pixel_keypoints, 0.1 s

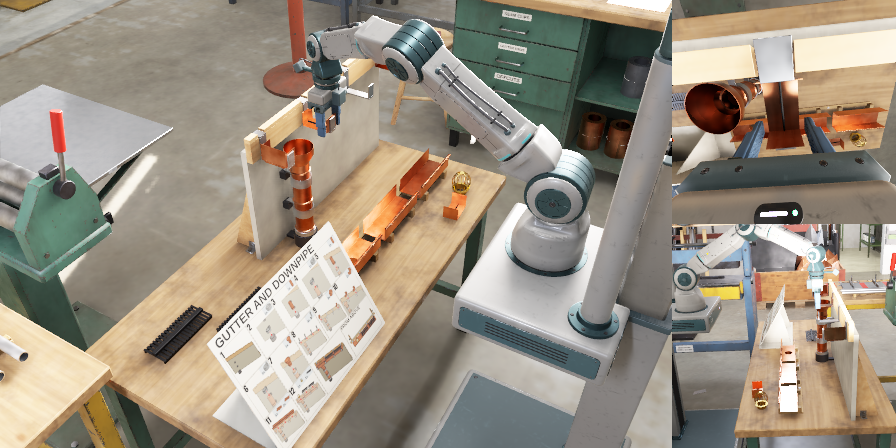R -18 -254 1691, 3 75 66, 54 -57 62, 57. Base. Camera 1211, -4 -77 -64

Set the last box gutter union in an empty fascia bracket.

R490287497484359497500338497 B500500500
